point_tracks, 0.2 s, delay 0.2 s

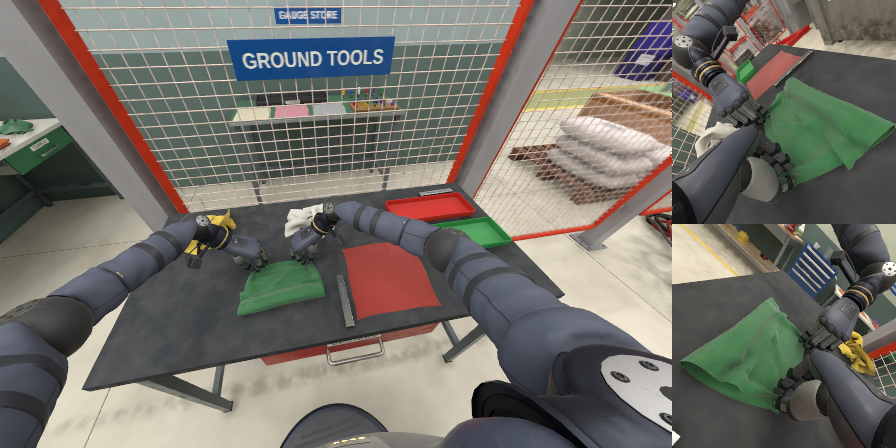R -101 123 744, -1 71 70, -96 19 -21, 0, tips 15 38 125, 21 52 126, 4 53 126, -13 52 122, -28 58 109. L -259 145 724, 2 70 71, -100 9 -5, 3, tips 15 -35 124, 21 -51 125, 4 -54 125, -13 -51 122, -28 -54 110. Base. Head -15 45. Camera 1479, 0 -71 -71
0: (301.4, 235.8, 0.660)
1: (307.7, 259.3, 0.746)
2: (301.8, 260.7, 0.742)
3: (0.015, 0.038, 0.125)
4: (0.021, 0.052, 0.126)
5: (0.004, 0.053, 0.126)
6: (-0.013, 0.052, 0.122)
7: (-0.028, 0.058, 0.109)
10: (243.0, 244.2, 0.638)
11: (251.2, 268.2, 0.723)
12: (258.3, 267.5, 0.724)
13: (0.015, -0.035, 0.124)
14: (0.021, -0.051, 0.125)
15: (0.004, -0.054, 0.125)
16: (-0.013, -0.051, 0.122)
17: (-0.028, -0.054, 0.110)
base: (0.000, 0.000, 0.000)
head: (-0.260, 0.786)

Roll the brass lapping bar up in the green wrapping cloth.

0: (301.3, 236.5, 0.662)
1: (307.5, 259.9, 0.748)
2: (301.6, 261.2, 0.744)
3: (0.018, 0.068, 0.113)
4: (0.019, 0.035, 0.119)
5: (0.005, 0.043, 0.122)
6: (-0.013, 0.046, 0.122)
7: (-0.028, 0.049, 0.109)
10: (243.3, 244.7, 0.640)
11: (251.9, 268.5, 0.725)
12: (258.2, 267.9, 0.726)
13: (0.015, -0.044, 0.124)
14: (0.021, -0.046, 0.125)
15: (0.004, -0.048, 0.126)
16: (-0.013, -0.047, 0.121)
17: (-0.028, -0.049, 0.109)
head: (-0.259, 0.787)
